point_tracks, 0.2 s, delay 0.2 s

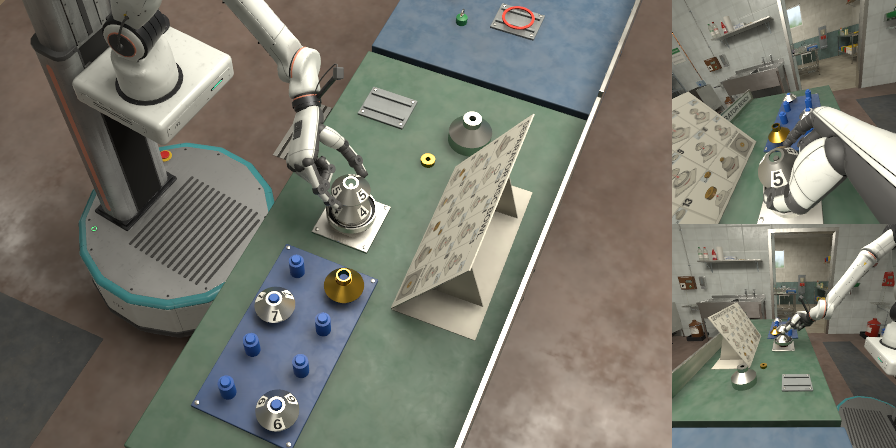R 25 -82 1915, 65 70 29, -54 70 -47, 55, tips 21 14 177, 21 118 178, 9 64 90, -14 61 80, -31 59 73. Base. Camera 1671, -2 -56 -83
0: (310.6, 146.5, 1.881)
1: (355.4, 174.5, 1.933)
2: (337.3, 197.4, 1.897)
3: (0.021, 0.014, 0.177)
4: (0.021, 0.118, 0.178)
5: (0.009, 0.064, 0.090)
6: (-0.014, 0.061, 0.080)
7: (-0.031, 0.059, 0.073)
base: (0.000, 0.000, 0.000)

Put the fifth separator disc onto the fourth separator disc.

0: (311.0, 152.9, 1.899)
1: (353.7, 182.4, 1.948)
2: (339.5, 200.8, 1.919)
3: (0.022, 0.026, 0.176)
4: (0.022, 0.108, 0.177)
6: (-0.014, 0.062, 0.079)
7: (-0.031, 0.059, 0.072)
